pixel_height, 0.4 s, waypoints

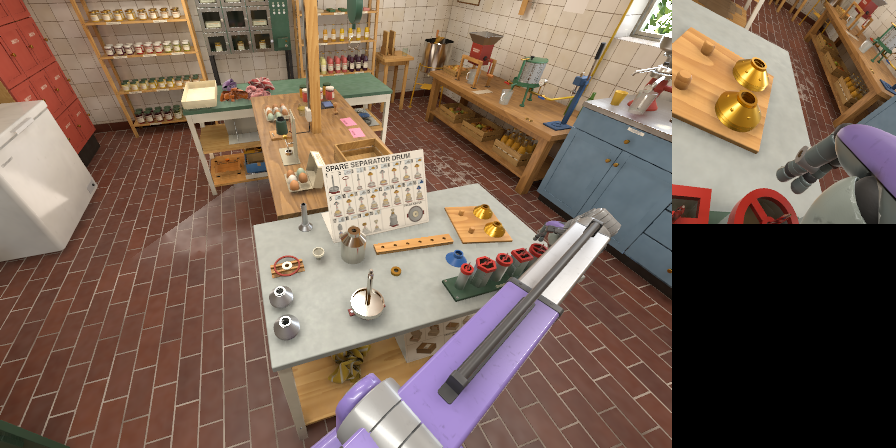R 683 713 679, -3 100 0, 24 1 97, 69, tips 15 5 122, 24 90 123, 6 90 123, -8 31 76, -18 31 67. Base. Camera 833, 0 67 74, 100 0 0

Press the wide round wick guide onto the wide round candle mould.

R548233201500500500521t500488500i500511497m500513500r500501502l500502504 B500500500
